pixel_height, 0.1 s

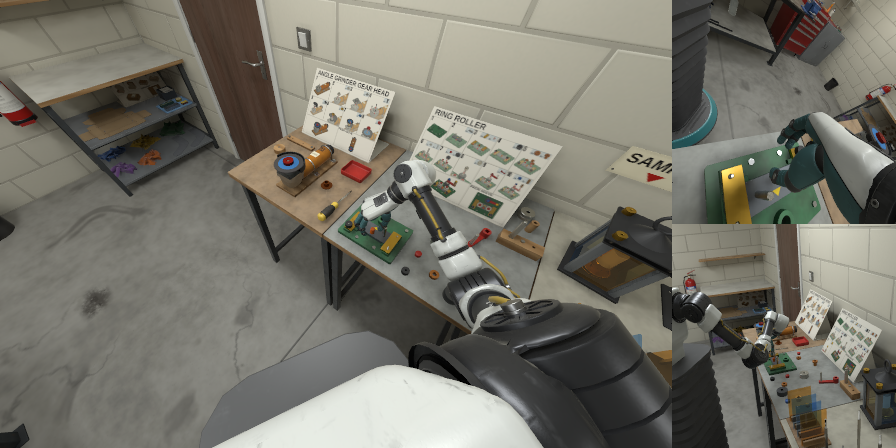R 114 607 450, 0 100 2, -99 1 -16, 38, tips 15 20 125, 24 73 125, 6 73 125, -10 40 63, -21 39 59. Base. Head -22 52. Camera 701, 0 79 61, 100 0 0

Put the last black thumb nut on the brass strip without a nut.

R388241083499483500501t500499500i500500500r500500502l500500501 B500500500
